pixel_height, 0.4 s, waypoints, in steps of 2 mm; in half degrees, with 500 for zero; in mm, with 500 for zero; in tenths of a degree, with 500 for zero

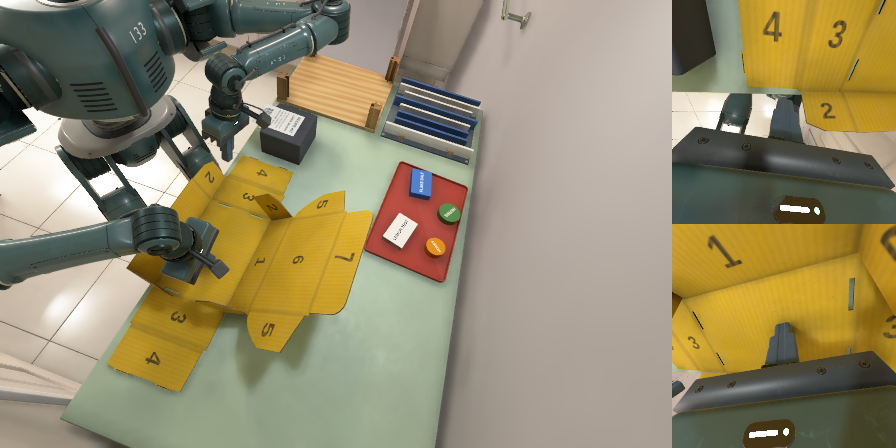R -178 678 293, 17 97 18, -29 23 -93, 0. L -186 647 565, -11 99 -13, -43 -16 -89, 0. Base. Camera 1554, 10 85 51, 99 -12 0

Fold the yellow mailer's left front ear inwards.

R212264432501500501501 L203167438494501501501 B500500500
